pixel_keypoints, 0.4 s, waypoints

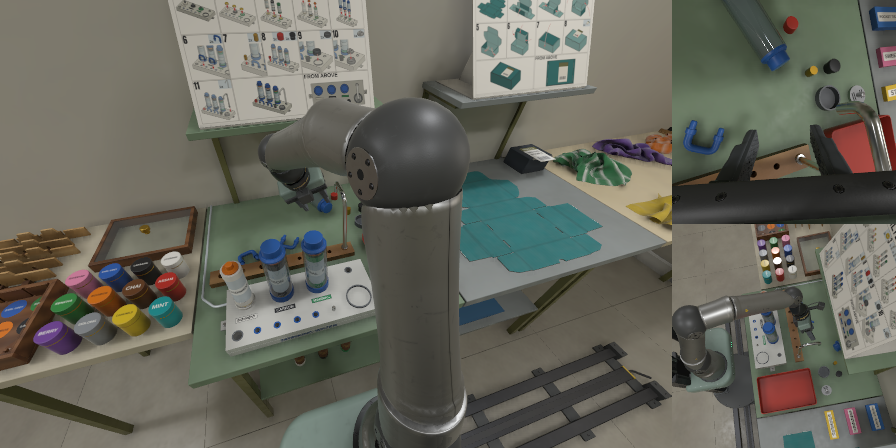R -57 -61 719, 28 37 88, 92 -36 -14, 54. Base. Camera 604, 0 -73 -69

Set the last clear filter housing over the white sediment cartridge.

R466447631474479614490454624 B500500500
